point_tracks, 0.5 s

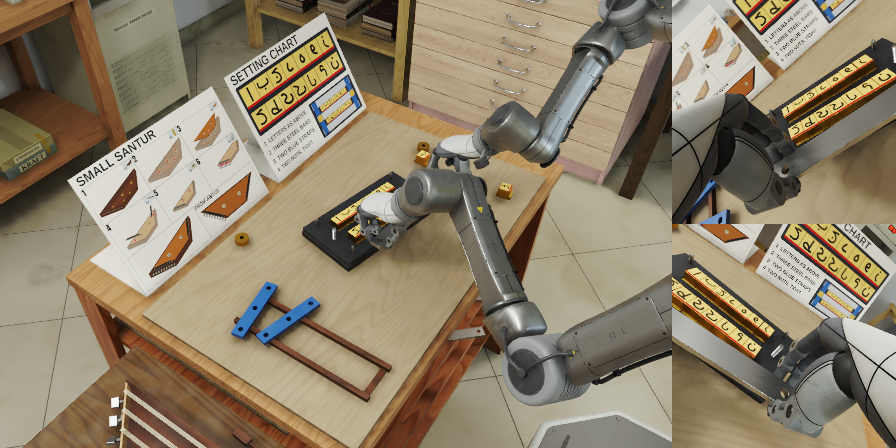R 244 -86 1410, -1 71 70, -74 -48 47, 22, tips 16 33 133, 25 71 135, 6 71 135, -11 46 60. L 91 29 1291, -1 71 70, 74 48 -48, 22, tips 16 -33 133, 24 -71 135, 7 -71 135, -11 -47 60. Base. Camera 1843, 0 -72 -70
0: (453.5, 140.2, 1.325)
1: (453.5, 188.1, 1.400)
2: (438.1, 179.6, 1.420)
3: (0.016, 0.033, 0.133)
4: (0.025, 0.071, 0.135)
5: (0.006, 0.071, 0.135)
6: (-0.011, 0.046, 0.060)
10: (383.9, 193.1, 1.207)
11: (388.2, 242.4, 1.281)
12: (372.4, 232.3, 1.301)
13: (0.016, -0.033, 0.133)
14: (0.024, -0.071, 0.135)
15: (0.007, -0.071, 0.135)
16: (-0.011, -0.047, 0.060)
base: (0.000, 0.000, 0.000)

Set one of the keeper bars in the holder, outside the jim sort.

0: (410.9, 122.1, 1.371)
1: (410.6, 168.4, 1.448)
2: (401.6, 163.0, 1.462)
3: (0.012, 0.069, 0.117)
4: (0.022, 0.051, 0.127)
5: (0.007, 0.053, 0.126)
6: (-0.011, 0.045, 0.061)
10: (335.8, 168.7, 1.260)
11: (340.1, 216.1, 1.337)
12: (331.0, 209.8, 1.351)
13: (0.016, -0.069, 0.117)
14: (0.023, -0.052, 0.129)
15: (0.006, -0.054, 0.127)
